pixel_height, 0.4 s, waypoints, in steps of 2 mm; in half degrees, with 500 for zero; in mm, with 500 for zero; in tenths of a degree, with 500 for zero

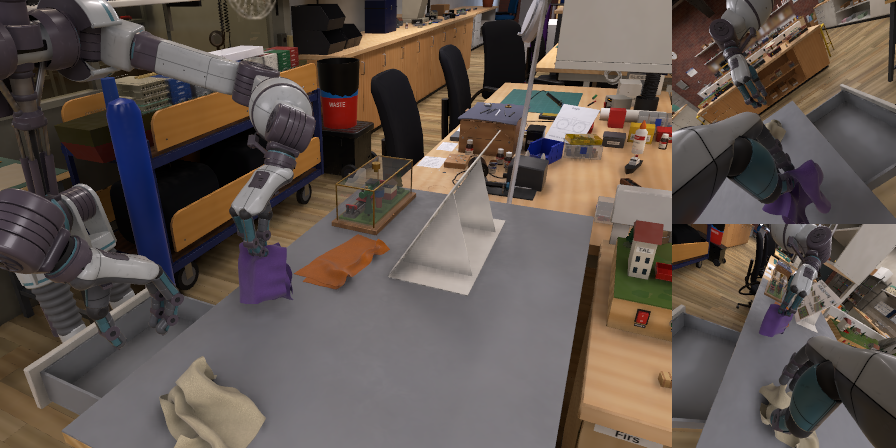R -330 494 663, 0 100 0, 73 0 68, 42, tips 22 27 153, 30 89 155, 6 90 154. L -178 499 932, 0 100 -1, 49 1 87, 0, tips 23 -43 153, 31 -61 155, 6 -58 153. Base. Camera 1506, -1 44 90, 100 3 0

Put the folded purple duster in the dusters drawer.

R137327506500500500499t500500500m500499499 L189243503501494500500t501479493i498515494m501505497 B500500500
